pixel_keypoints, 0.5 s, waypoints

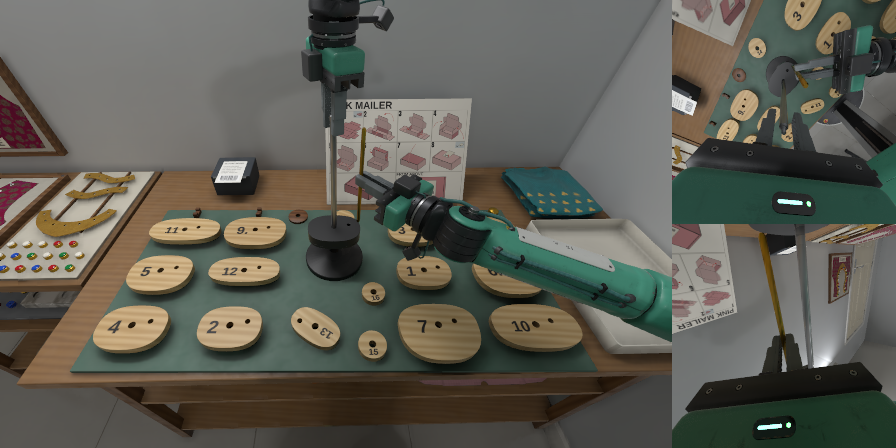R 56 -87 584, -70 -50 51, -71 49 -50, 7. L -4 -171 507, -1 73 69, 42 63 -66, 24. Base. Head 0 44. Camera 1397, 0 -72 -70

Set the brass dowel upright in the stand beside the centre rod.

R578474497531429497523436502 L497230499499353515494346484 B500501500 E501500
